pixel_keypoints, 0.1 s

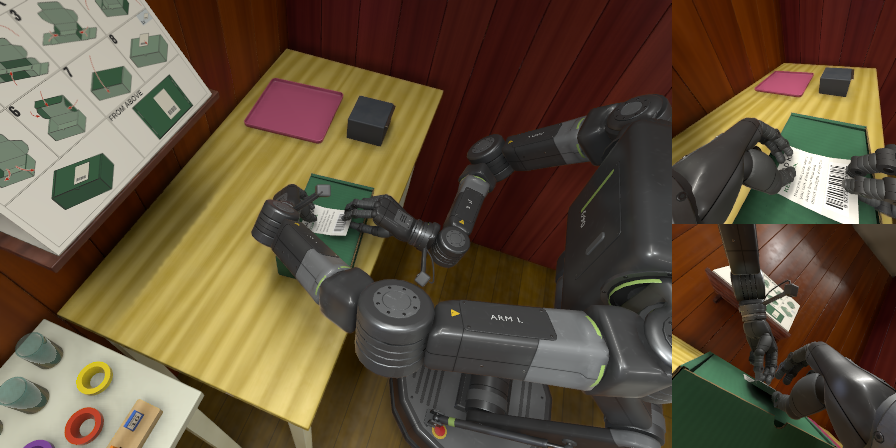R 35 -9 915, -82 0 58, -43 -67 -61, 17, tips 15 31 124, 24 63 125, 6 62 125, -10 40 66, -21 39 59. L -60 -27 942, 41 32 86, 41 77 -48, 12, tips 15 -32 124, 24 -61 125, 6 -58 124, -10 -40 66, -21 -39 60. Base. Camera 852, 4 -58 -81

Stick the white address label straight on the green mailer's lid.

R561491501516499499511485503t500500500i500499500m500500500r500500499l500500500 L447455507477494504471475508t500500500m500484506r500500501l501500500 B500500500
